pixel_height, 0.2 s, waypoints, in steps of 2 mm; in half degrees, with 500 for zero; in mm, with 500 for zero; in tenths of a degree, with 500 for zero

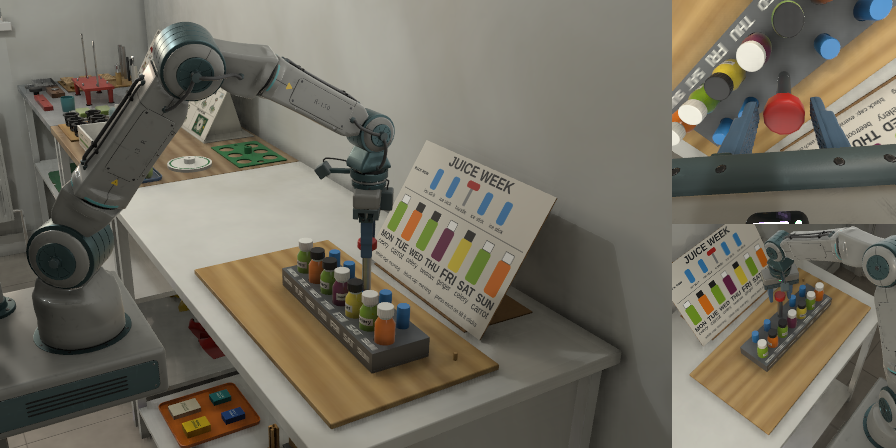R 64 576 1279, 1 100 0, 13 0 99, 50. Base. Camera 1576, 0 38 92, 100 -1 0

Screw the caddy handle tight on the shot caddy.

R367244501500500500477 B500500500
